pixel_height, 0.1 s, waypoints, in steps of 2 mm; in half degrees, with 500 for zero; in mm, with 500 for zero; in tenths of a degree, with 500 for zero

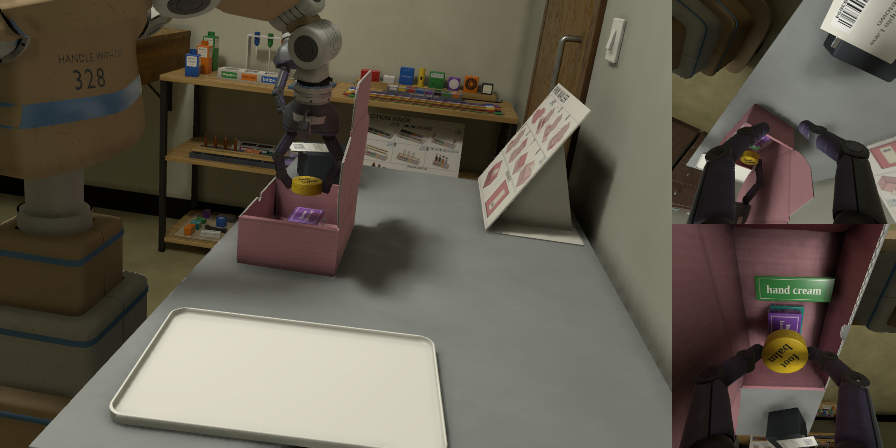R -16 327 1124, 3 98 17, -99 0 15, 46, tips 0 -31 146, 0 32 146. L -47 262 1370, 12 94 -33, 82 9 57, 33, tips 0 25 146, 0 -25 147. Base. Camera 1212, 3 33 94, 100 -10 0

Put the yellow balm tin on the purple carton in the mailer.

R307182443500500500486t500509497i500485497 L299115475500500500501t500500500i500500500 B501500500
